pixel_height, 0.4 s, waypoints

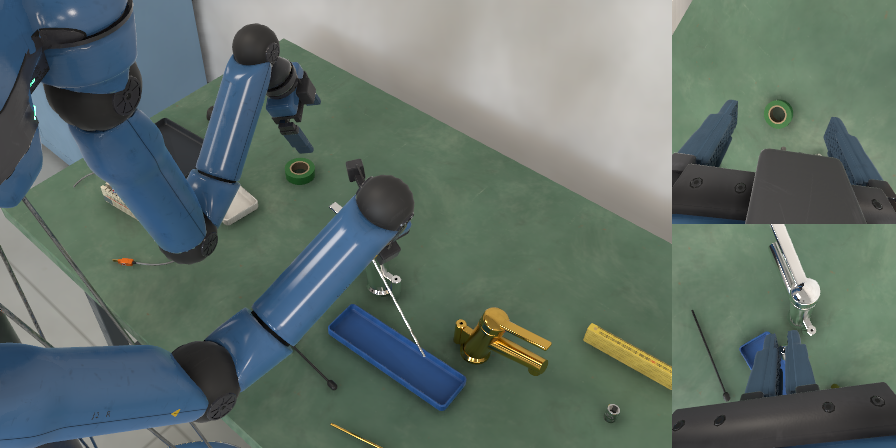R 24 895 783, -9 89 44, 86 -16 48, 11. L -77 890 1087, 32 91 26, -13 31 -94, 94. Camera 1072, -2 73 68, 100 3 0

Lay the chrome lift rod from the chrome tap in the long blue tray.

R357280122464482482490 L307122182
